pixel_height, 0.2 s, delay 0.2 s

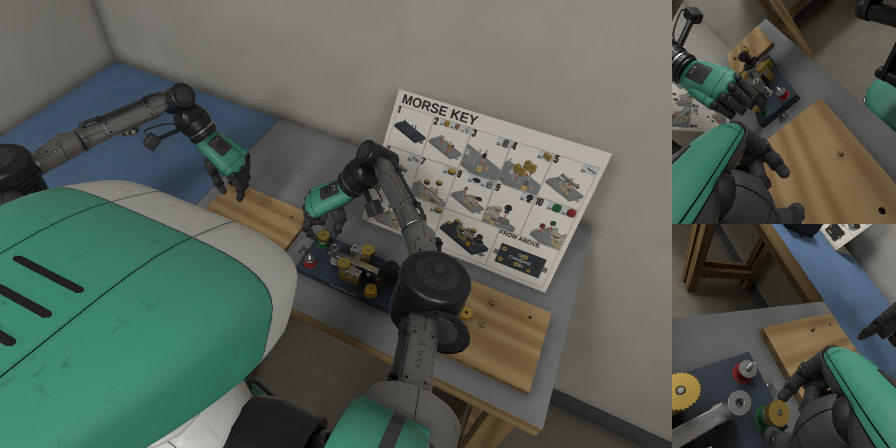R -22 799 642, 0 100 0, -100 0 -9, 16, tips 14 26 124, 15 68 125, 7 45 69, -10 42 61, -22 41 56. L -223 756 721, -1 100 0, -87 0 50, 15, tips 15 -25 124, 15 -68 126, 6 -43 74, -10 -40 66, -21 -39 59. Base. Camera 849, 0 77 64, 100 -1 0

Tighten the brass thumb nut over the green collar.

R322233051500500500489t484508500i515492500m500500500l500500500 L230192093500500500499t500500500i500500500m500500500r500500499l500500500 B500500500
